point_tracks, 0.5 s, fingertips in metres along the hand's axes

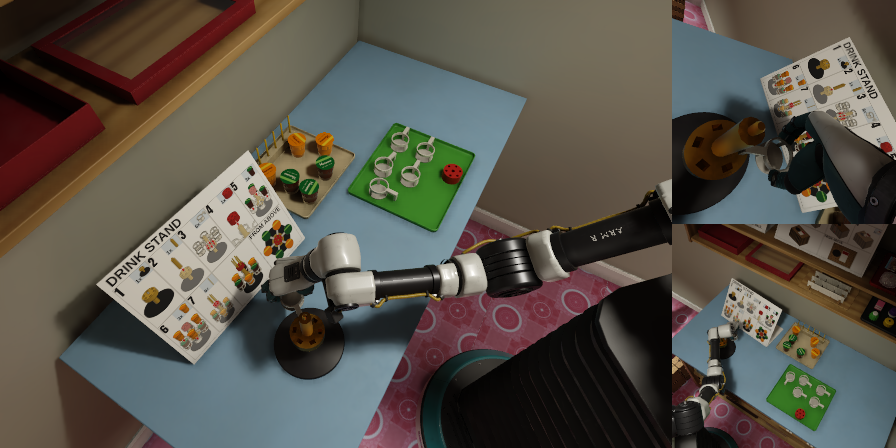R -101 156 871, -2 40 92, -99 8 -6, 48, tips 15 15 124, 24 78 125, 6 78 125, -10 43 56, -22 42 51. Base. Camera 1745, 0 -54 -84
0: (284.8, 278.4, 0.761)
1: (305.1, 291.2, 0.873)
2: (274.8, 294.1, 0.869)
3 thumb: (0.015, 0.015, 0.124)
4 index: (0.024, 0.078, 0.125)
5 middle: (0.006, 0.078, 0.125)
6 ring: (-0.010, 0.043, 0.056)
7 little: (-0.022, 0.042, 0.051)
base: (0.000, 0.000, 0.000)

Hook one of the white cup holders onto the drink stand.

0: (286.0, 280.6, 0.768)
1: (302.1, 292.5, 0.880)
2: (278.4, 294.7, 0.876)
3 thumb: (0.017, 0.037, 0.120)
4 index: (0.023, 0.068, 0.124)
5 middle: (0.006, 0.067, 0.123)
